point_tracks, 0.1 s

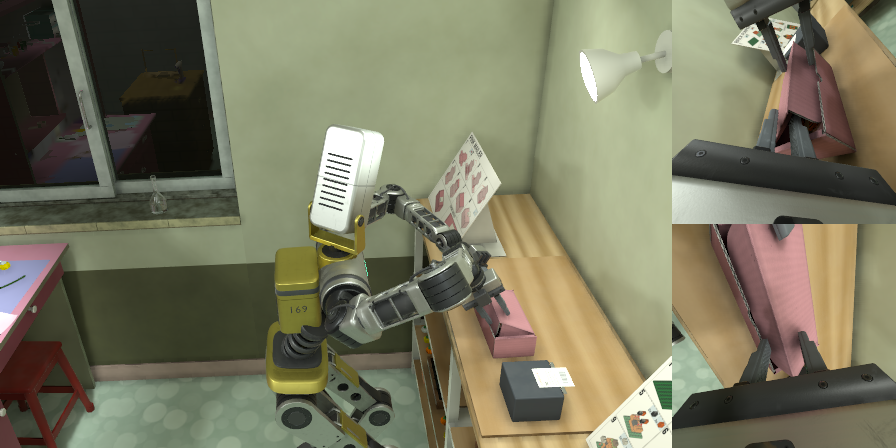R 412 232 1597, 56 71 42, 82 -50 -27, 40. L 427 175 1701, 45 60 -66, -40 80 45, 18. Base. Camera 1121, -4 -86 -50
0: (473.8, 282.1, 1.546)
1: (485.5, 318.8, 1.605)
2: (506.3, 308.1, 1.589)
10: (465.6, 259.1, 1.781)
11: (488.1, 292.1, 1.710)
12: (495.2, 281.8, 1.693)
base: (0.000, 0.000, 0.000)

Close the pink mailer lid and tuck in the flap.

0: (474.4, 282.1, 1.546)
1: (484.8, 319.4, 1.606)
2: (507.2, 308.1, 1.589)
10: (457.6, 250.3, 1.807)
11: (479.5, 282.5, 1.736)
12: (486.3, 272.2, 1.720)
